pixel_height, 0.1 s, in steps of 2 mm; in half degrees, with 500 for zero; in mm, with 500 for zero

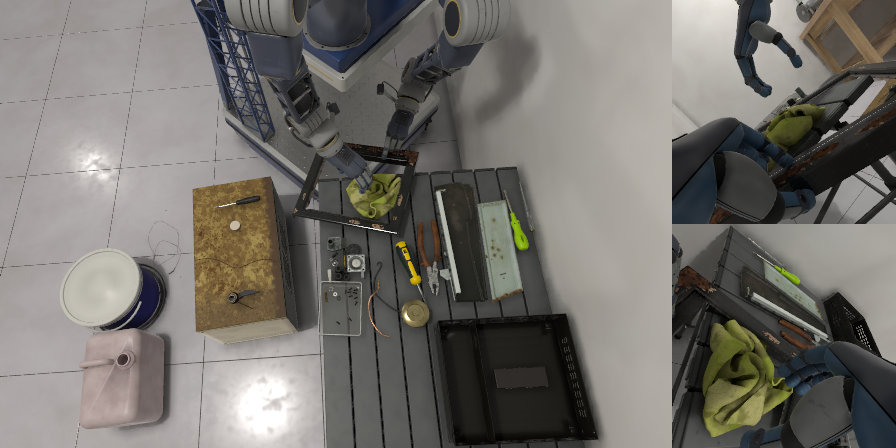R -6 926 524, 1 100 0, 84 -1 -54, 58, tips 13 4 104, 18 74 105, 3 74 106, -11 75 102. L 81 1004 642, -30 86 -42, 19 49 85, 16, tips 12 -20 104, 12 -58 105, 6 -38 52, -9 -36 47. Camera 1507, -5 92 39, 100 5 0

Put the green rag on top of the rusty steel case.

R368178289500494501501t500499500i500500500m500500500r500500500 L385151252500500500484t501484496i502514496m500500500r500500501
